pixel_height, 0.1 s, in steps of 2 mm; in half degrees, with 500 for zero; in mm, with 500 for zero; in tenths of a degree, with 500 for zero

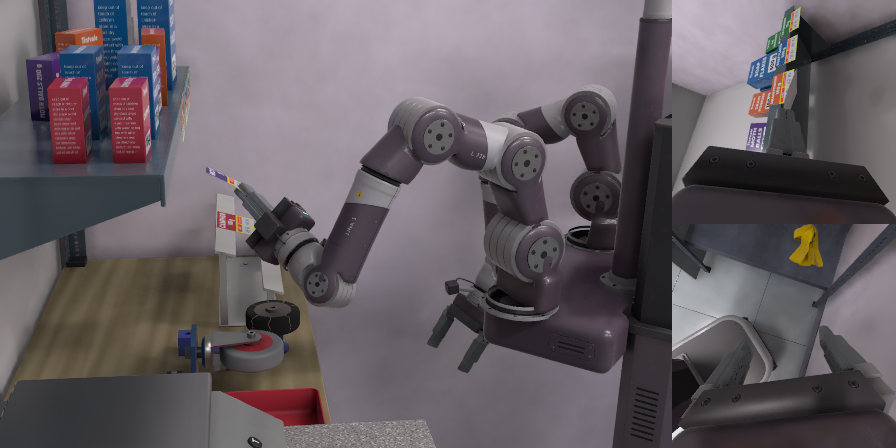R 252 888 1790, -48 86 -17, -54 -14 83, 94. L -141 433 1442, -61 -46 64, -65 75 -9, 0. Base. Camera 1542, 0 32 95, 100 -1 0

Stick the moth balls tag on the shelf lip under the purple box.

R449353327 L238184565498499518500 B500500500
